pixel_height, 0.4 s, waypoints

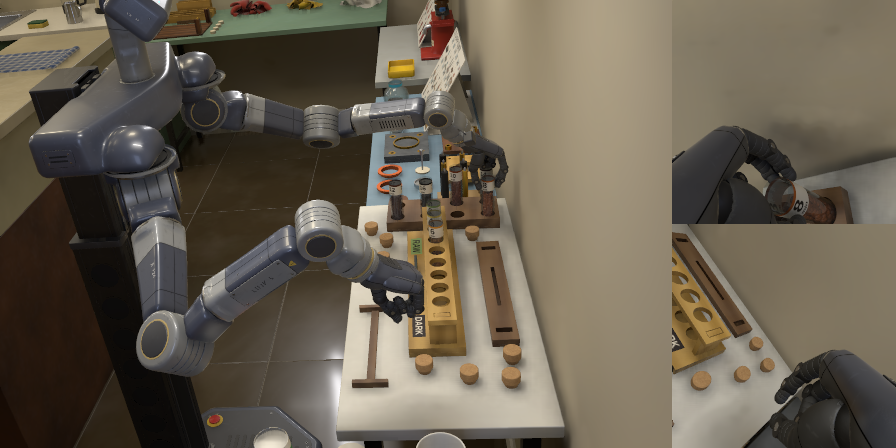R 20 712 917, 0 100 0, 94 0 34, 0, tips 17 47 121, 21 73 125, 5 33 83, -10 40 66, -21 39 59. L 280 816 1547, -1 100 0, -96 -1 -26, 29, tips 15 -24 124, 24 -69 125, 6 -67 125, -10 -40 66, -21 -39 60. Base. Camera 929, -6 50 87, 99 11 0

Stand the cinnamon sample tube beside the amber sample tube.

R397316217500500500501t498500499i500500500m500500500r500500500l500500500 L487183110500500500484t500497500i500503500m500503500r500500500l499500499 B500500500
